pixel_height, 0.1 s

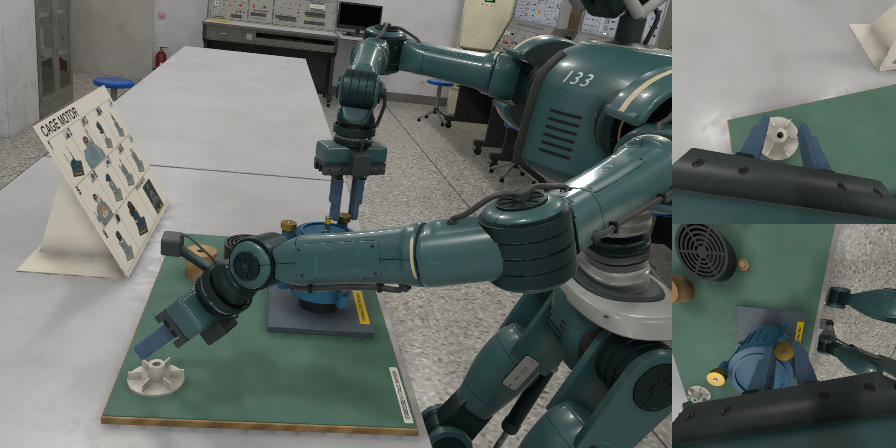R 56 367 1051, 0 100 0, 92 0 40, 24. L -183 466 750, -64 73 24, 36 0 93, 40. Base. Camera 540, 4 35 94, 99 -11 0

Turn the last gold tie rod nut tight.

R343211173500502500487 L156339074 B500500500
